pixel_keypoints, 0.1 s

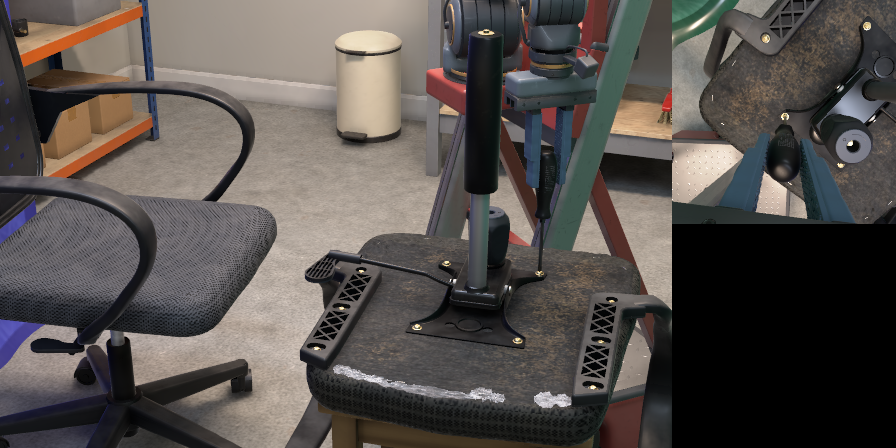R 323 -73 1722, 2 92 40, -96 13 -24, 33. Camera 1443, -2 -91 -41

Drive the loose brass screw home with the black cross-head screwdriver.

R712312499720420500696426498
